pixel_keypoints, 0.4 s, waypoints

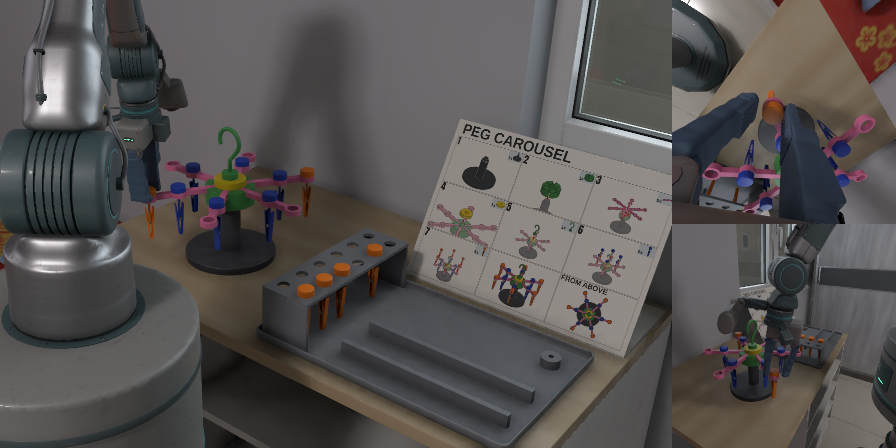R -331 -69 1666, 0 83 56, 19 -55 81, 33. Base. Camera 835, 3 -90 -44

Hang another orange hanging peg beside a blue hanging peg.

R313322489315424489326403489
